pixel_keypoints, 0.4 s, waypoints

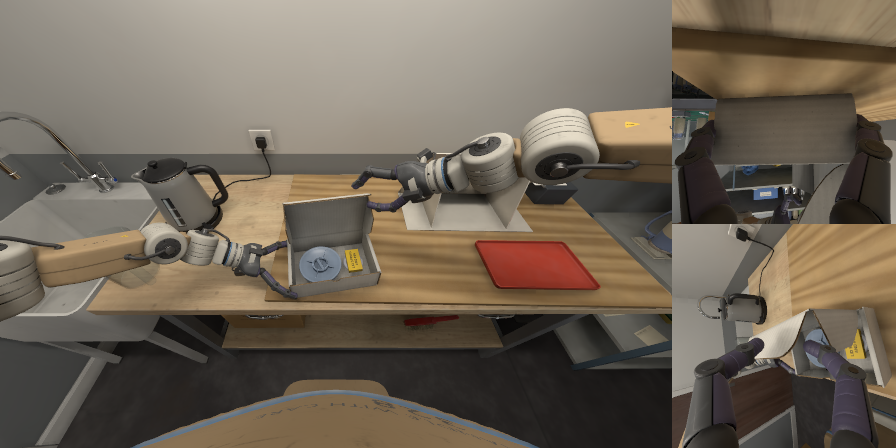R 66 -65 503, -72 11 69, 59 62 51, 46, tips 0 -32 146, 0 31 147. L -118 123 626, 81 30 50, -14 -73 66, 126, tips 0 82 141, 0 -81 141. Base. Head 0 48. Camera 595, 0 -67 -75

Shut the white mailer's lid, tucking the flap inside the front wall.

R576421548524441569540469529i500500500 L414550500457533500458600500t500473509i500544509 E501499
